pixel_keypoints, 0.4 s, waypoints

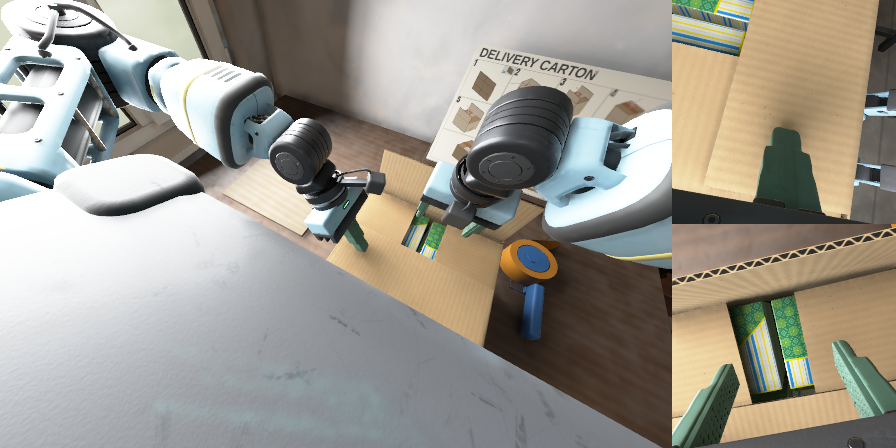R 198 -7 410, 12 35 93, 86 42 -27, 74. L 48 39 436, 46 68 57, -50 73 -46, 0. Base. Head 31 57. Camera 574, 0 -54 -84

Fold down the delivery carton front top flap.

R668426302609445370660474372 L494462505520538502526523508 B500500500
